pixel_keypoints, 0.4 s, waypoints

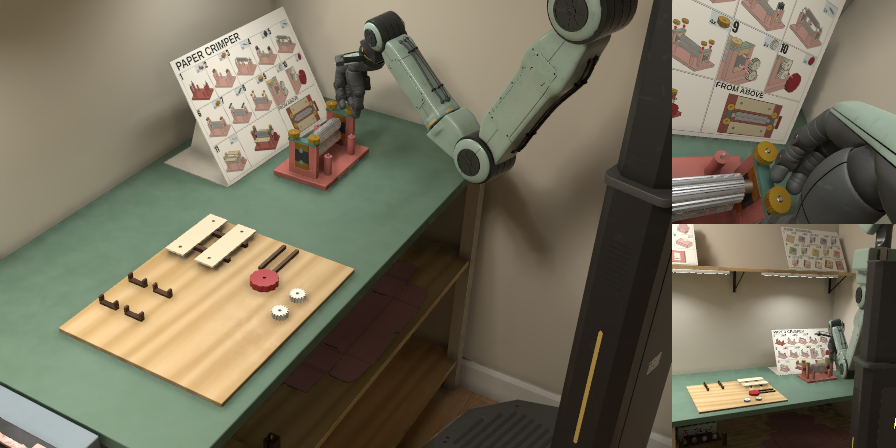R 36 -275 2184, -2 83 56, -36 -52 77, 31, tips 18 31 148, 31 81 150, 8 81 150, -13 49 74. Base. Camera 1099, 3 -83 -55

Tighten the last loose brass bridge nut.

R517252501522326505507319496t501501500i499500500m500499500r500500506 B500500500
